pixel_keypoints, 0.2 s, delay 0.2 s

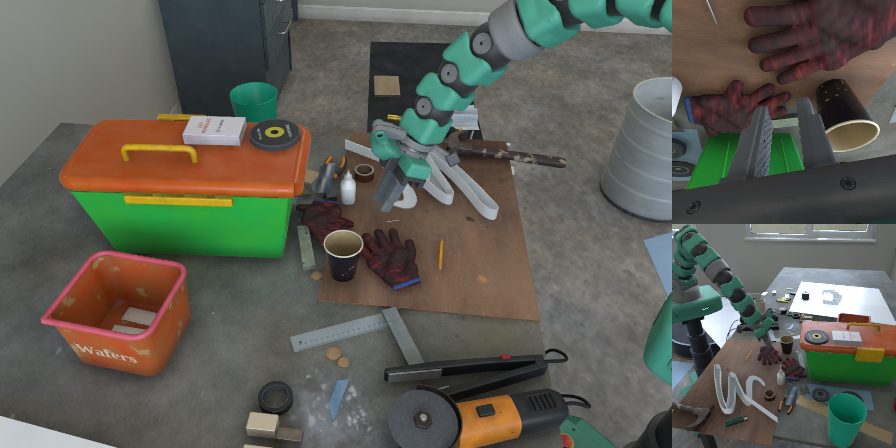R 94 -46 1083, -38 76 52, 30 64 -71, 22. Camera 1600, 0 -74 -67

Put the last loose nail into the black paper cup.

R593389564562449561568467562
